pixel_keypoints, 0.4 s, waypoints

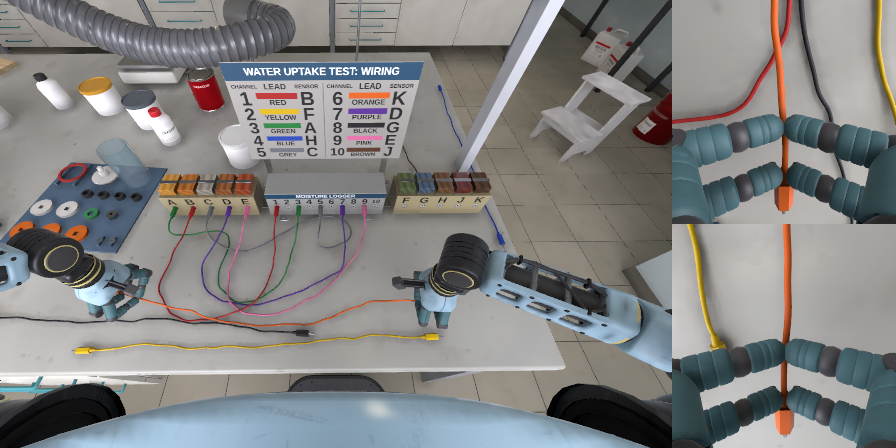R 199 181 601, 0 55 83, 7 -83 55, 0, tips 19 -6 109, 19 8 109, -19 9 109, -19 -9 109. L -457 168 605, 1 56 83, -30 79 -53, 0, tips 19 7 109, 19 -8 109, -19 -8 109, -19 9 109. Base. Head 0 56. Camera 644, 0 -56 -83

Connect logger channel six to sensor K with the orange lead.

R604589500t500502499i500497498m500496498r500503498 L264570474300607479306595479t500497498i500505497m500504497r500496497 B500500500 E501499
